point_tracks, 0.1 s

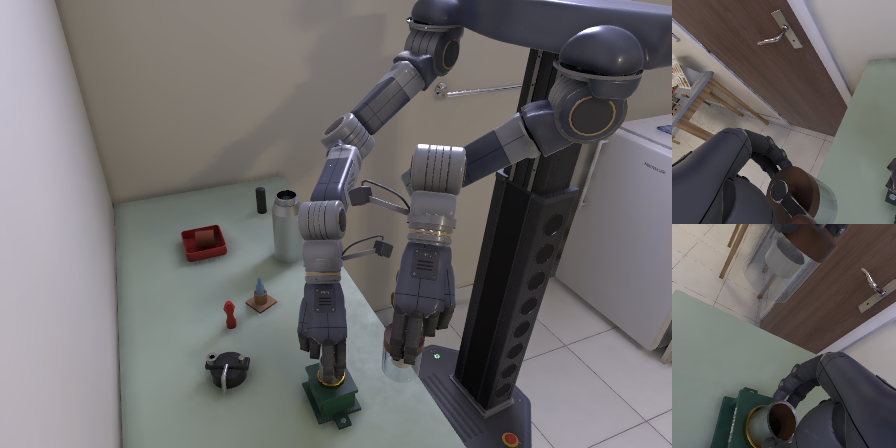R -7 230 805, -3 85 52, 5 52 -85, 33, tips 15 22 124, 24 70 125, 6 70 125, -10 43 56, -22 42 51. L 98 158 672, -1 84 55, 21 -53 82, 48, tips 15 -15 124, 24 -79 125, 6 -77 126, -10 -43 56, -22 -42 51. Base. Camera 1575, 1 -84 -54
0: (332.8, 305.0, 0.743)
1: (330.3, 347.8, 0.828)
2: (331.8, 372.0, 0.782)
3: (0.015, 0.022, 0.124)
4: (0.024, 0.070, 0.125)
5: (0.006, 0.070, 0.125)
6: (-0.010, 0.043, 0.056)
7: (-0.022, 0.042, 0.051)
10: (413.1, 268.3, 0.606)
11: (407.0, 318.5, 0.700)
12: (402.6, 353.7, 0.644)
13: (0.015, -0.015, 0.124)
14: (0.024, -0.079, 0.125)
15: (0.006, -0.077, 0.126)
16: (-0.010, -0.043, 0.056)
17: (-0.022, -0.042, 0.051)
base: (0.000, 0.000, 0.000)

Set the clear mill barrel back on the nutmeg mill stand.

0: (332.5, 304.6, 0.744)
1: (330.1, 346.9, 0.830)
2: (331.6, 372.1, 0.783)
3: (0.015, 0.020, 0.124)
4: (0.024, 0.072, 0.125)
5: (0.006, 0.073, 0.125)
6: (-0.010, 0.042, 0.057)
7: (-0.021, 0.042, 0.051)
10: (403.0, 266.2, 0.615)
11: (394.7, 319.4, 0.703)
12: (396.6, 346.9, 0.658)
13: (0.018, -0.045, 0.117)
14: (0.022, -0.063, 0.122)
15: (0.006, -0.064, 0.122)
